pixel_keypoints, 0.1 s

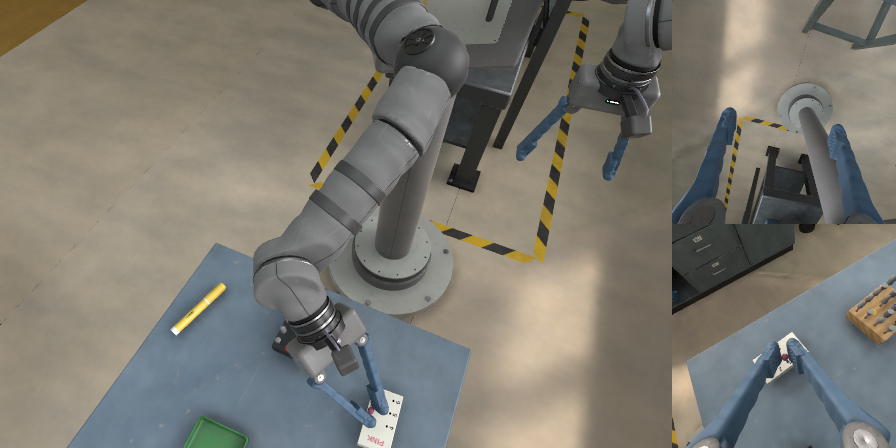R 52 272 596, 46 83 30, -75 55 -36, 9. L 384 -107 682, 0 56 83, -95 -26 17, 124. Camera 734, 0 -56 -83

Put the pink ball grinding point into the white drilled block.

R503695514545777510532794513 L765317500
